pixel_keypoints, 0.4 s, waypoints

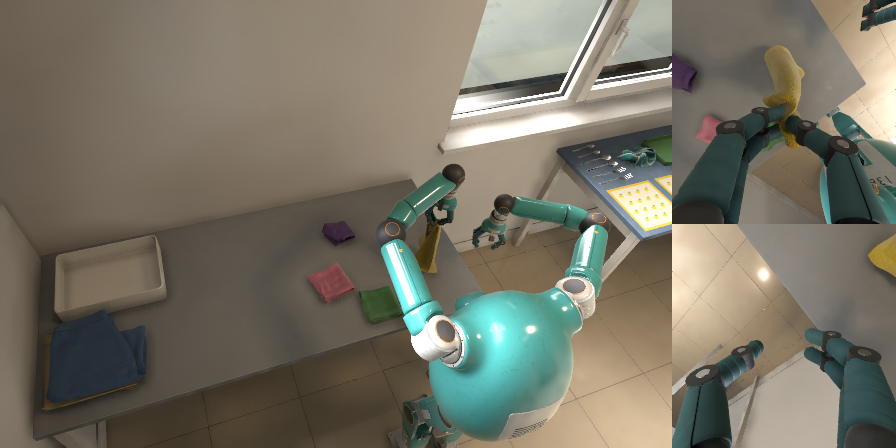R 592 81 1871, -5 65 76, -95 -27 16, 45, tips 0 -32 145, 12 31 147, -12 30 147. L 359 -8 1691, -7 64 77, 88 40 -24, 0, tips 0 10 145, 12 -6 147, -12 -6 147. Base. Camera 1567, 7 -65 -76

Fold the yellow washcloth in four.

R656500500t500500500i500500500m500500500 L609455494602492493597488493t500470482i500525486m500524486 B500500500
